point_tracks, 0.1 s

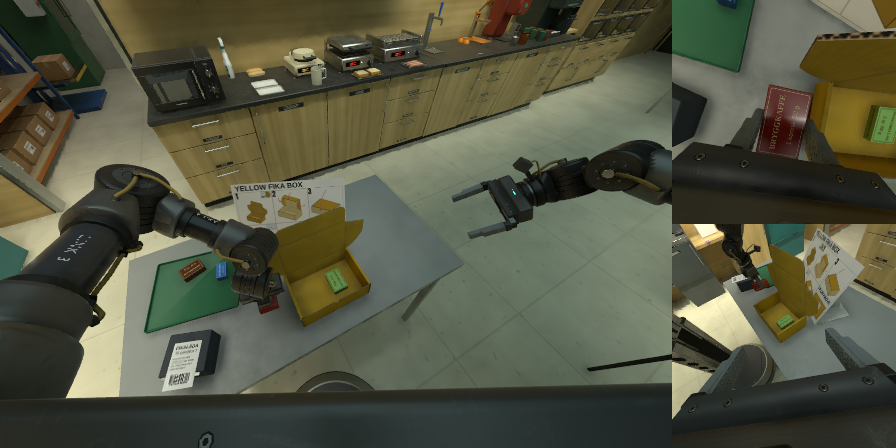R 329 -23 572, -83 35 44, -1 -80 60, 110. L -215 217 688, -14 45 88, 93 -25 27, 56. Base. Camera 807, 0 -64 -77
0: (519.9, 195.0, 0.519)
1: (473.7, 234.9, 0.533)
2: (455.3, 195.4, 0.611)
10: (258.9, 285.9, 0.583)
11: (277.5, 289.6, 0.699)
12: (252.4, 297.9, 0.678)
base: (0.000, 0.000, 0.000)

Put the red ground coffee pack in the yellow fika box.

0: (520.0, 195.1, 0.519)
1: (473.7, 235.0, 0.533)
2: (455.4, 195.5, 0.611)
10: (282.1, 281.3, 0.592)
11: (294.4, 285.6, 0.708)
12: (274.3, 292.8, 0.690)
